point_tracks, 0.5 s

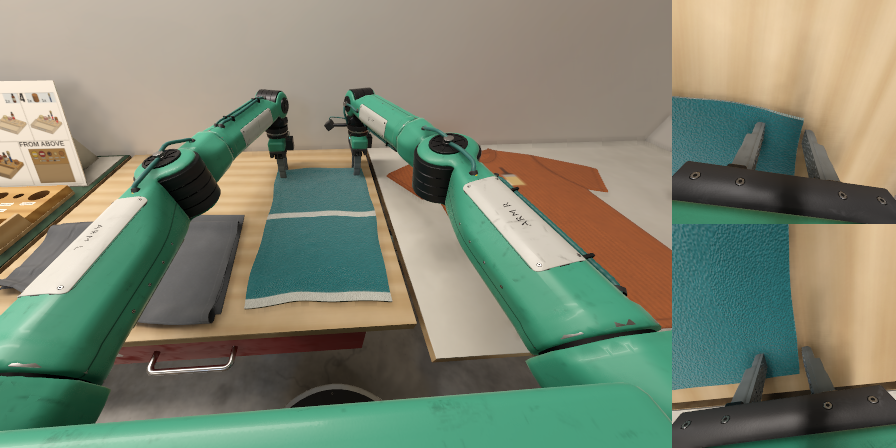R 69 -196 785, 0 73 68, -7 -68 73, 43. L -179 -185 773, 0 73 69, -6 -68 73, 45. Base. Camera 588, 0 -70 -72
0: (357.0, 132.5, 0.703)
1: (355.9, 171.6, 0.762)
2: (353.5, 162.8, 0.808)
10: (276.7, 134.6, 0.691)
11: (284.1, 164.7, 0.797)
12: (281.9, 174.3, 0.750)
base: (0.000, 0.000, 0.000)

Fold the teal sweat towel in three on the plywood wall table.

0: (357.4, 134.8, 0.698)
1: (356.2, 173.3, 0.760)
2: (354.1, 165.4, 0.800)
10: (276.4, 136.7, 0.686)
11: (283.7, 167.3, 0.788)
12: (281.8, 175.7, 0.748)
